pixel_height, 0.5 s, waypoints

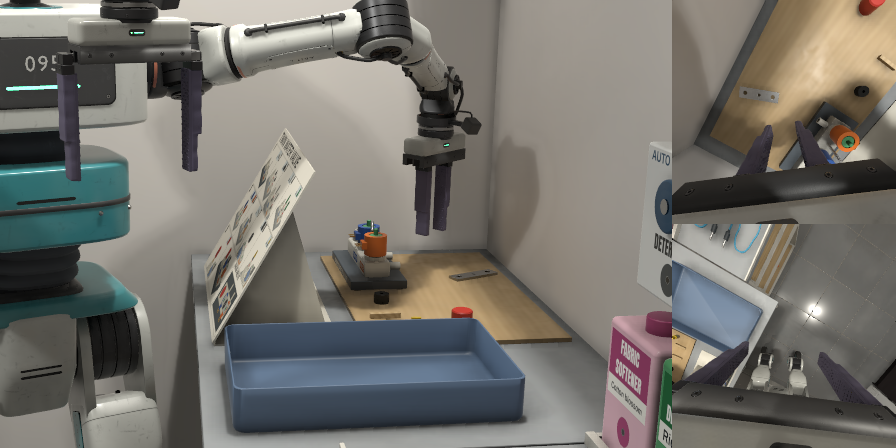R -229 233 1223, 0 100 0, -87 0 -49, 128. L 182 464 1900, 0 100 1, -65 0 -76, 42. Base. Camera 566, 0 24 97, 100 -2 0

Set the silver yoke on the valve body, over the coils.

R132164332 L458245065500411499500 B500500500
